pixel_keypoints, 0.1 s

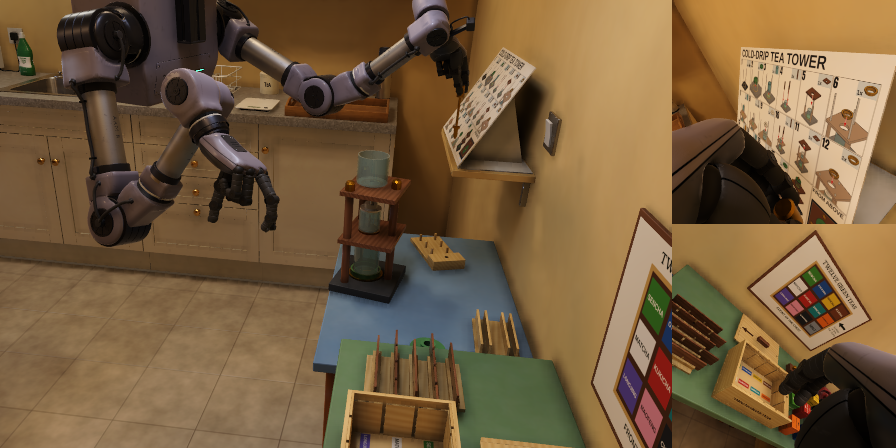R -155 -9 936, -9 99 11, 92 12 -38, 90, tips 15 -5 124, 25 99 125, 5 99 125, -11 40 66, -27 38 59. L 304 -330 1397, 23 92 32, -39 39 -83, 10, tips 15 -35 124, 22 -60 125, 5 -60 125, -12 -43 56, -28 -40 51. Base. Camera 792, 5 -91 -40

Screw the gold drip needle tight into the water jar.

R409381499t500501500i500500500m500500500r500500500l500500500 L615222499622299502623296496t502483494i499509497m500508496r500500500l500500500 B494463531
